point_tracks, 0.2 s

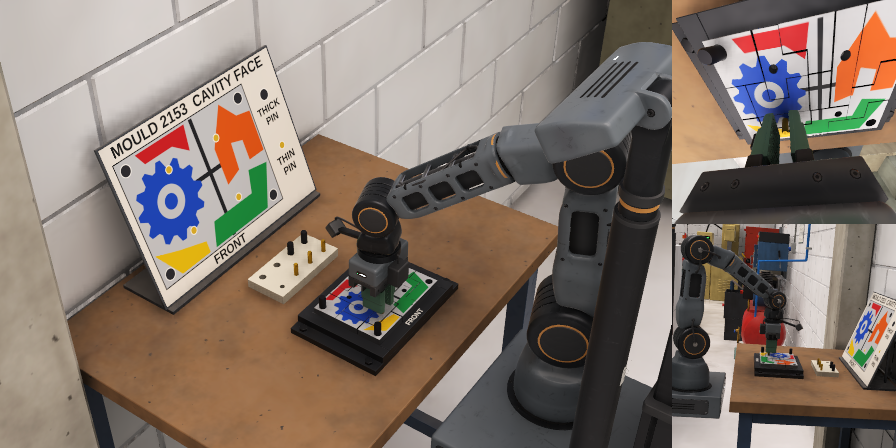R 69 123 1629, 2 79 61, 58 -50 64, 15. Base. Camera 1165, -2 -79 -62
0: (377.9, 240.9, 1.556)
1: (371.2, 303.9, 1.618)
2: (383.2, 292.0, 1.641)
base: (0.000, 0.000, 0.000)

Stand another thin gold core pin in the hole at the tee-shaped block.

0: (376.7, 228.1, 1.543)
1: (368.9, 293.2, 1.603)
2: (383.1, 279.4, 1.629)
